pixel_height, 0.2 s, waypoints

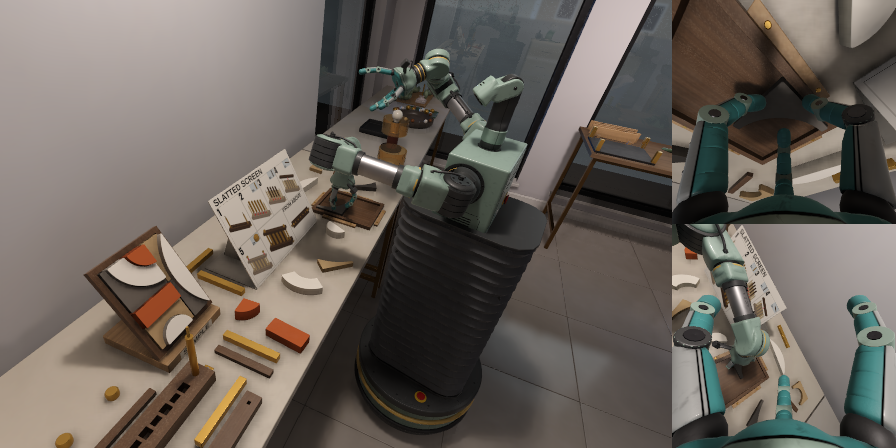R 160 347 1257, -86 46 -23, -31 -10 94, 142, tips 0 -82 147, 71 41 147, -71 41 147. L 93 772 1246, -3 100 4, -57 2 -82, 48, tips 0 32 147, 28 -16 147, -28 -16 147. Base. Camera 827, 6 57 82, 99 -11 0

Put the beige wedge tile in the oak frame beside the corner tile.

R373092481515507485500m500500500 L339198096518483512494t500497499i496502499m503502499 B500499500
